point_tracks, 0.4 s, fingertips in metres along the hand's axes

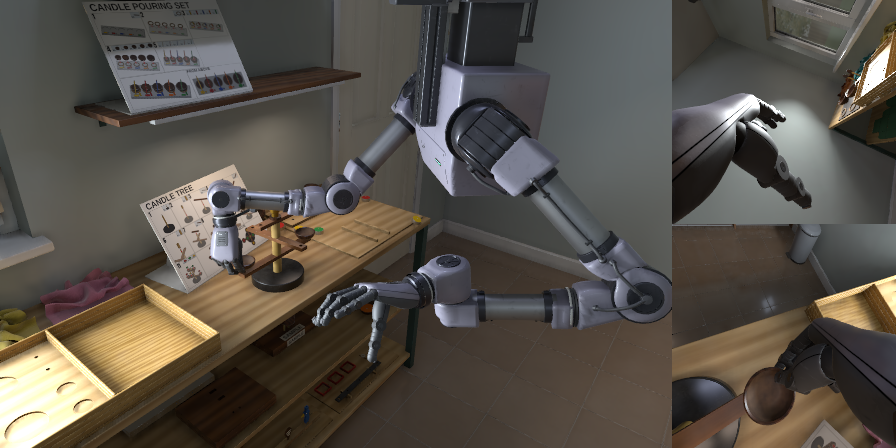R -273 123 1389, 13 63 76, -6 77 -63, 0, tips 14 42 124, 21 53 125, 5 52 125, -12 43 56, -28 40 51. L 19 194 835, -53 80 -26, 77 59 23, 96, tips 15 12 123, 26 -105 124, 5 -106 125, -16 -106 122, -40 -102 103. Base. Camera 851, 1 -90 -44
0: (226.8, 240.6, 1.298)
1: (240.1, 263.2, 1.396)
2: (238.9, 269.0, 1.383)
3 thumb: (0.014, 0.042, 0.124)
4 index: (0.021, 0.053, 0.125)
5 middle: (0.005, 0.052, 0.125)
6 ring: (-0.012, 0.043, 0.056)
7 little: (-0.028, 0.040, 0.051)
10: (381.7, 278.0, 0.866)
11: (371.6, 354.1, 0.848)
12: (319.7, 317.8, 0.821)
13 thumb: (0.015, 0.012, 0.123)
14 index: (0.026, -0.105, 0.124)
15 middle: (0.005, -0.106, 0.125)
16 ring: (-0.016, -0.106, 0.122)
17 little: (-0.040, -0.102, 0.103)
base: (0.000, 0.000, 0.000)

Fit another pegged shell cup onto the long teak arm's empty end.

0: (227.6, 244.5, 1.305)
1: (240.8, 266.7, 1.403)
2: (239.5, 272.5, 1.390)
3 thumb: (0.019, 0.072, 0.110)
4 index: (0.020, 0.036, 0.117)
5 middle: (0.005, 0.039, 0.118)
10: (381.8, 278.0, 0.866)
11: (371.7, 354.1, 0.848)
12: (319.8, 317.8, 0.821)
